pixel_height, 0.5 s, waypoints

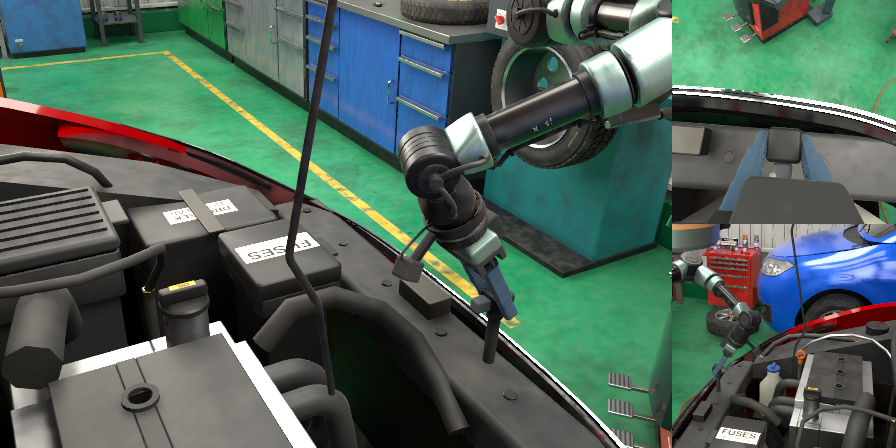R 207 475 709, 45 86 23, 46 0 -89, 32. Camera 570, 0 46 89, 100 -1 0

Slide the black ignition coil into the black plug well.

R498272137500500500469
